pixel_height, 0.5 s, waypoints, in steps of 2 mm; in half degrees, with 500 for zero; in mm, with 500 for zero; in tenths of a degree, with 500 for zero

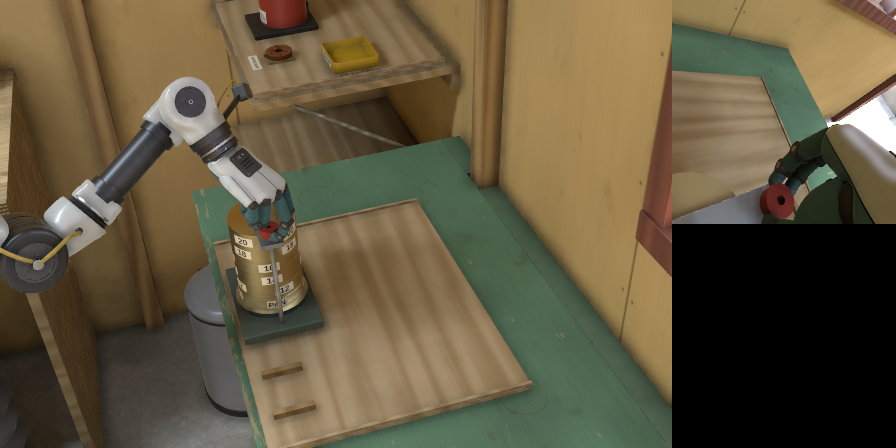R -158 790 1060, 0 100 1, 85 1 -53, 21, tips 15 28 124, 24 64 126, 6 64 126, -9 41 57, -21 40 52. Base. Camera 1820, -4 60 80, 100 7 0

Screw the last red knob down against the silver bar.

R267226515499517500509t500496500i500504500m500504500r500500500l500500501 B500500500
